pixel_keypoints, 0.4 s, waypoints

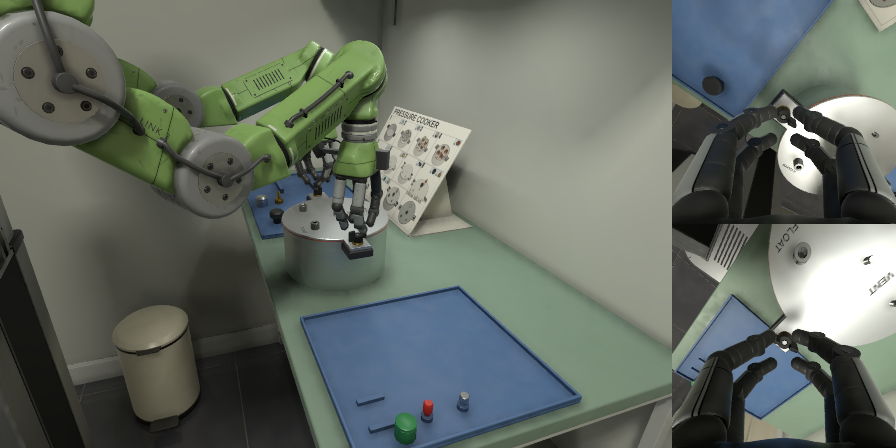R 39 -6 746, 0 91 41, 45 -37 82, 16, tips 18 -16 147, 18 17 147, -18 16 147, -18 -17 147. L -45 -111 981, 0 91 40, 85 21 -49, 16, tips 19 17 147, 18 -16 147, -18 -16 147, -18 16 147. Base. Camera 465, -1 -91 -41

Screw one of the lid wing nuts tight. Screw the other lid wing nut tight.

R522397499525499500515489500t500500500i500500500m500501500r500499500 L479354500486428515474431486t500499500i500500500m500500500r500500500 B500500500
